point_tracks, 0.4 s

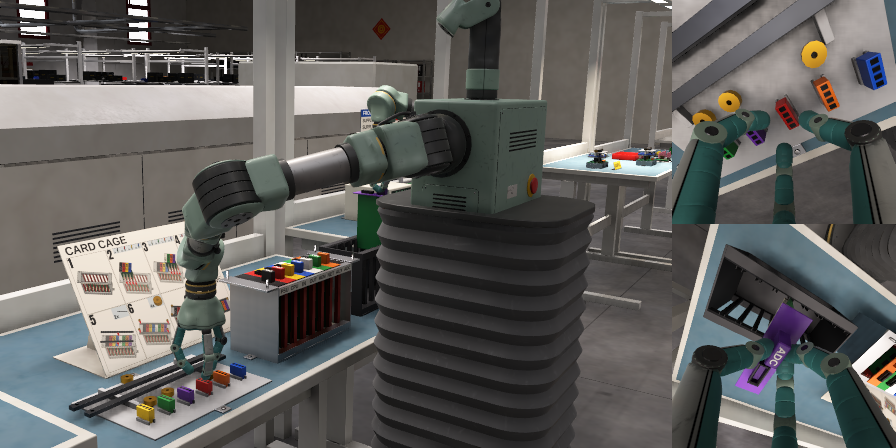R 125 -103 2048, -3 98 19, -57 14 -81, 5, tips 0 -19 145, 5 4 145, -4 4 145. L -266 286 1441, -2 98 20, 57 -15 81, 34, tips 0 25 147, 21 -12 147, -22 -12 147. Base. Camera 627, 2 -98 -20
0: (381.3, 144.0, 2.025)
1: (381.7, 186.1, 2.058)
2: (377.1, 187.0, 2.037)
3: (0.000, -0.019, 0.145)
4: (0.005, 0.004, 0.145)
5: (-0.004, 0.004, 0.145)
10: (200.2, 308.9, 1.418)
11: (210.6, 362.6, 1.463)
12: (191.1, 370.9, 1.420)
13: (0.000, 0.025, 0.147)
14: (0.021, -0.012, 0.147)
15: (-0.022, -0.012, 0.147)
base: (0.000, 0.000, 0.000)

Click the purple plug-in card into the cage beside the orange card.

0: (377.5, 115.7, 1.982)
1: (382.6, 158.5, 2.035)
2: (368.9, 160.4, 1.975)
3: (0.000, 0.020, 0.115)
4: (-0.036, -0.021, 0.089)
5: (0.037, -0.021, 0.089)
10: (200.2, 308.8, 1.418)
11: (210.6, 362.5, 1.463)
12: (191.1, 370.8, 1.420)
